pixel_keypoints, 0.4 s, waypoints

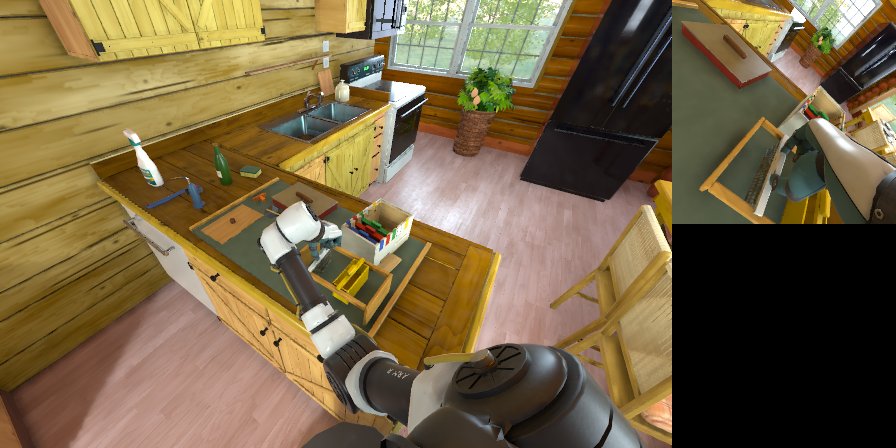R -42 79 768, -1 76 65, 50 -56 66, 19, tips 15 22 124, 15 69 125, 7 44 72, -10 40 63, -21 39 57. Base. Head -36 40. Camera 1518, 0 -76 -65

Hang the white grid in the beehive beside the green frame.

R484488492482540500487531487t501511498i501490498m500500495r500500495l501500497 B500500500 E500500
